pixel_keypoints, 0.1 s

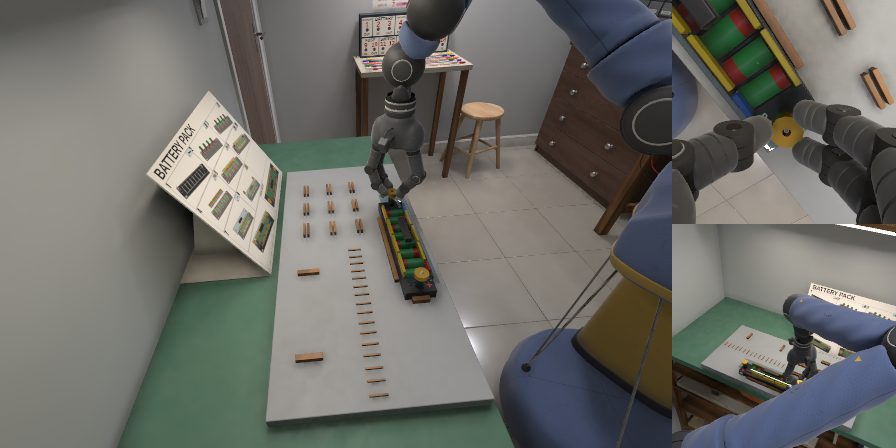R 133 -84 742, 5 76 64, -84 -32 44, 14, tips 0 -20 177, 15 16 178, -15 18 179. Base. Camera 1332, -5 -77 -64

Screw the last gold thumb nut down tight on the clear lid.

R560375502558450504552444500t500505498i500498499m500496499 B500500500
